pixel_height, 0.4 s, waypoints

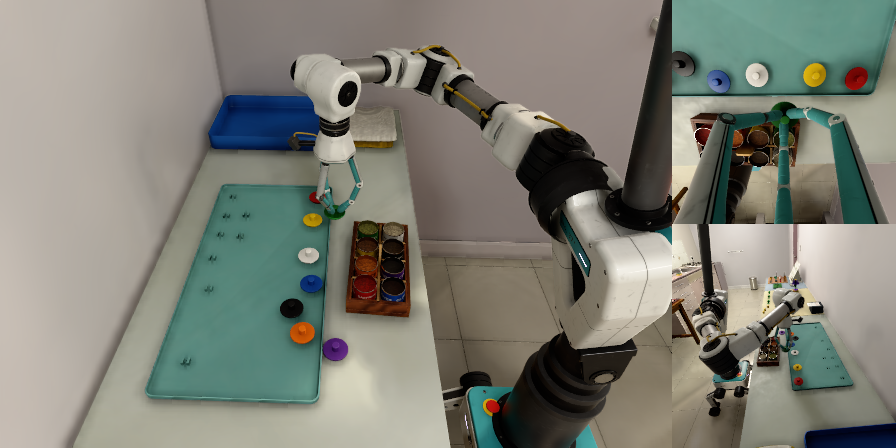R -2 642 768, 0 100 2, 53 -1 85, 8, tips 0 -9 198, 10 5 199, -10 6 199. Base. Camera 753, 0 67 74, 100 0 0

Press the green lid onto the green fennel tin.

R368212100501500498515t500519492i471484485m529484485 B500500500
